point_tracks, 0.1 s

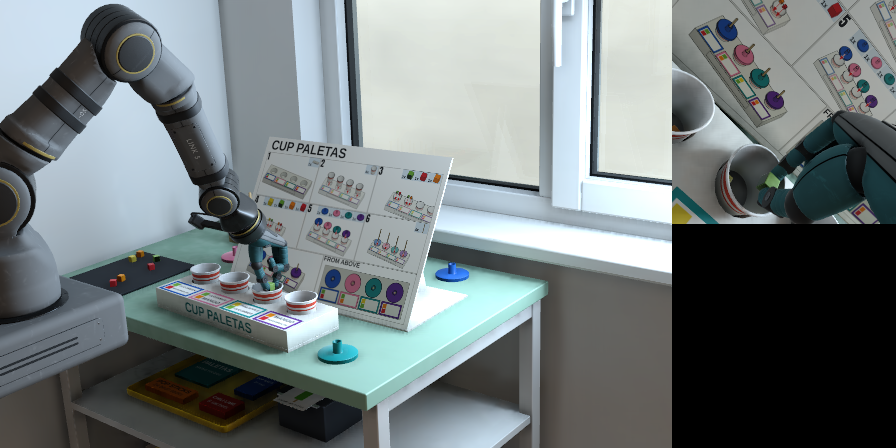R -112 101 1658, 5 96 29, 68 -25 69, 2, tips 13 28 104, 13 50 106, 5 37 58. Base. Camera 640, -6 -96 -29
0: (264.8, 214.6, 1.623)
1: (265.2, 283.5, 1.650)
2: (274.6, 279.7, 1.665)
3: (0.013, 0.028, 0.104)
4: (0.013, 0.050, 0.106)
5: (0.005, 0.037, 0.058)
base: (0.000, 0.000, 0.000)

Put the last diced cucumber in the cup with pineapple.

0: (264.8, 214.5, 1.623)
1: (265.7, 283.2, 1.651)
2: (274.2, 279.8, 1.665)
3: (0.013, 0.030, 0.104)
4: (0.013, 0.048, 0.106)
